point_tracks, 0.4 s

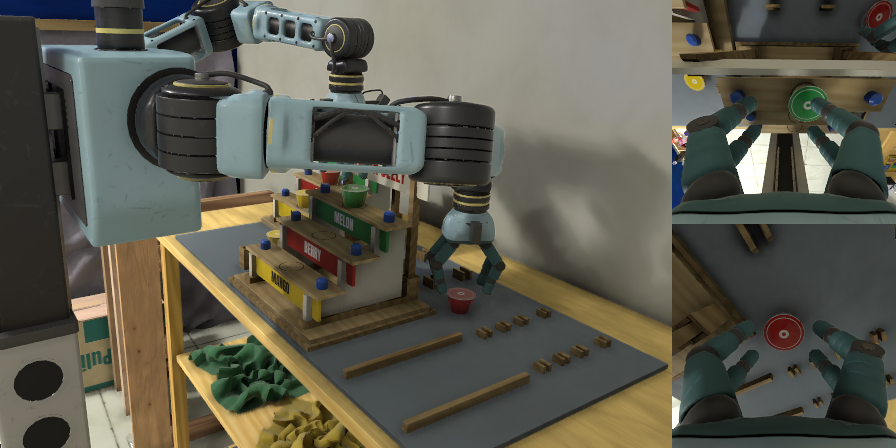R 218 101 1034, -3 95 32, 100 1 5, 59, tips 19 -38 131, 19 38 131, -19 38 131, -19 -38 131. L 13 -100 1071, -3 95 31, 54 28 -79, 54, tips 18 35 131, 19 -35 131, -19 -36 131, -19 36 131. Base. Camera 477, 3 -95 -31
0: (468.6, 215.3, 0.996)
1: (438.8, 281.4, 1.033)
2: (484.3, 281.8, 1.036)
3: (0.019, -0.038, 0.131)
4: (0.019, 0.038, 0.131)
5: (-0.019, 0.038, 0.131)
6: (-0.019, -0.038, 0.131)
10: (344.8, 98.5, 1.033)
11: (354.2, 171.2, 1.041)
12: (331.3, 162.6, 1.100)
13: (0.018, 0.035, 0.131)
14: (0.019, -0.035, 0.131)
15: (-0.019, -0.036, 0.131)
16: (-0.019, 0.036, 0.131)
base: (0.000, 0.000, 0.000)

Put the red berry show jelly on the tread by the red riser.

0: (468.3, 215.2, 0.997)
1: (438.7, 281.2, 1.033)
2: (484.3, 281.6, 1.037)
10: (306.5, 90.0, 1.106)
11: (315.2, 158.1, 1.113)
12: (295.6, 150.6, 1.173)
14: (0.019, -0.036, 0.131)
